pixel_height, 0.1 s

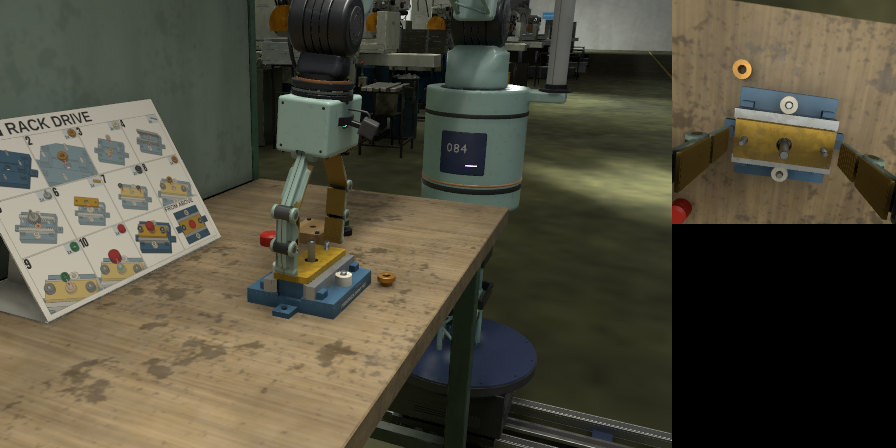R -34 331 925, -6 100 3, -41 0 -91, 151. Base. Camera 401, 0 30 96, 100 -1 0

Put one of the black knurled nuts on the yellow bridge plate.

R311248072500500500500 B500500500
